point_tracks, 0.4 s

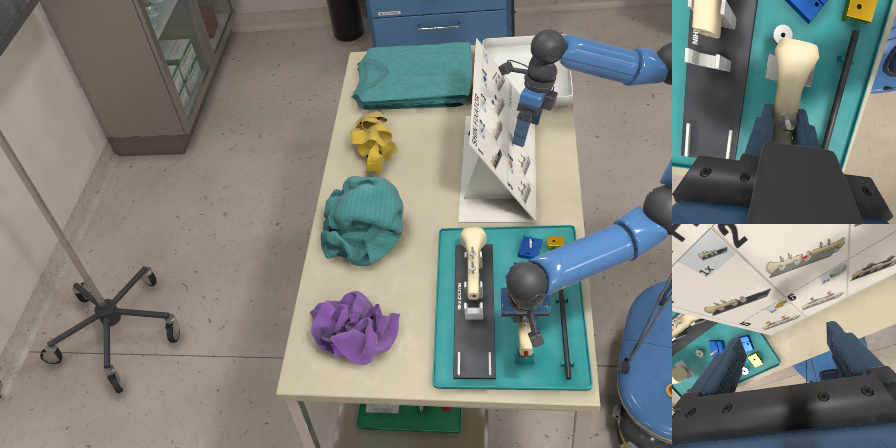R 455 -226 1912, -5 73 68, 49 -58 66, 94. L 400 194 1706, 19 38 91, 98 -4 -19, 25. Base. Camera 1504, -17 -68 -71
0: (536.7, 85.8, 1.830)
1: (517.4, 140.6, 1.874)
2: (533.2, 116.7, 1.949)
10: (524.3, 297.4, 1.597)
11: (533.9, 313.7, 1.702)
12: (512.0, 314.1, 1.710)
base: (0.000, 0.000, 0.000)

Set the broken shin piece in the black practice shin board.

0: (536.9, 85.6, 1.830)
1: (517.6, 140.4, 1.874)
2: (533.4, 116.6, 1.949)
10: (527.0, 294.0, 1.590)
11: (525.1, 310.4, 1.700)
12: (515.9, 312.4, 1.701)
